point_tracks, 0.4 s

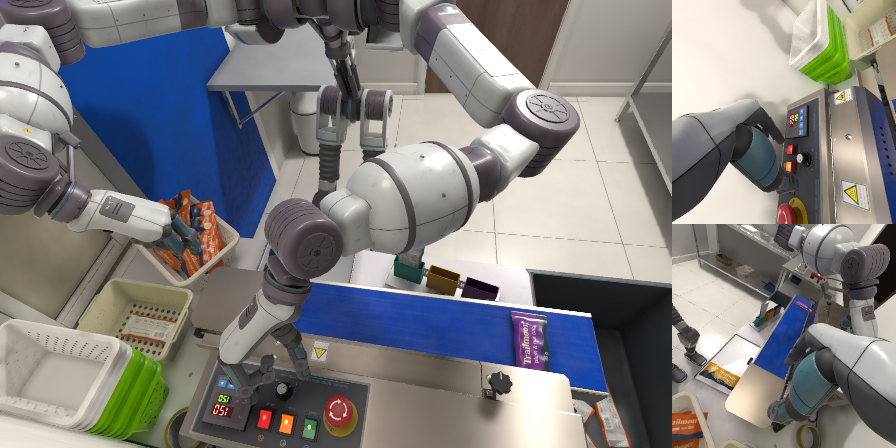R -313 39 680, 3 48 87, 99 13 -11, 48, tips 21 11 154, 21 105 155, 9 54 93. L -93 241 557, 27 85 45, 91 -38 17, 42, tips 20 -16 156, 22 -101 157, 9 -54 93. Base. Camera 916, -12 -61 -79
0: (136.1, 210.9, 0.575)
1: (152.1, 241.2, 0.684)
2: (185.9, 246.1, 0.676)
3: (0.021, 0.011, 0.154)
4: (0.021, 0.105, 0.155)
5: (0.009, 0.054, 0.093)
10: (244.4, 323.1, 0.503)
11: (293.1, 370.5, 0.562)
12: (255.6, 388.7, 0.552)
13: (0.020, -0.016, 0.156)
14: (0.022, -0.101, 0.157)
15: (0.009, -0.054, 0.093)
base: (0.000, 0.000, 0.000)

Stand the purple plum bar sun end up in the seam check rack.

0: (136.0, 210.8, 0.575)
1: (151.8, 241.1, 0.684)
2: (186.0, 246.1, 0.676)
4: (0.022, 0.105, 0.155)
10: (244.4, 323.1, 0.503)
11: (305.9, 364.3, 0.566)
12: (242.1, 395.3, 0.548)
13: (0.022, 0.014, 0.152)
14: (0.022, -0.129, 0.153)
